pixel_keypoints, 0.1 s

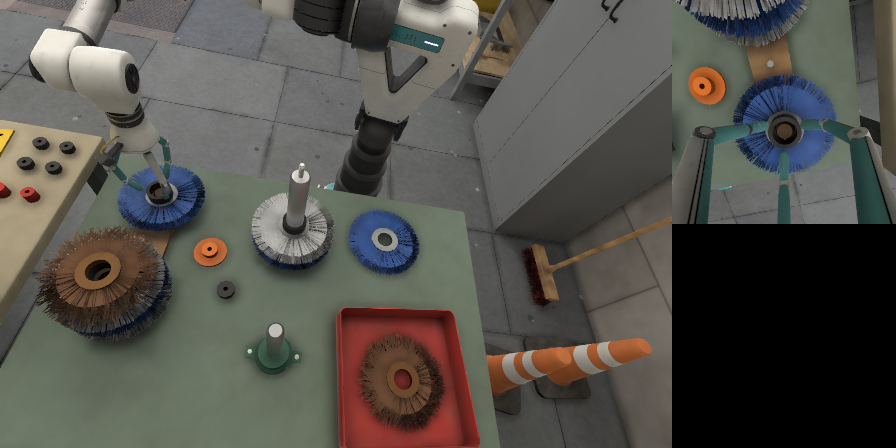R -419 -90 795, -17 52 84, -67 -68 29, 56, tips 0 -34 199, 31 18 199, -29 17 199. Base. Camera 782, 17 -52 -84

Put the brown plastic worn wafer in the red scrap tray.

R291376407322458414298415425t500486500i511507500m488507500 B500500500
